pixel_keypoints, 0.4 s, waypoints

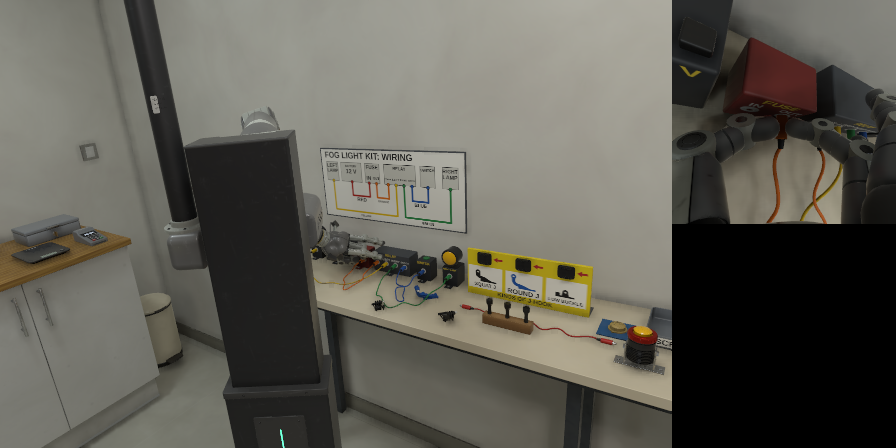R 99 129 1776, 78 42 46, 61 -41 -68, 5, tips 0 -17 159, 30 95 176, 0 11 161, -30 94 176. Base. Camera 733, -10 -94 -31

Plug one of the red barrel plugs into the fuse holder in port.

R500531500522553502528547498t500496499i500520489m500507500r500520489 B500500500
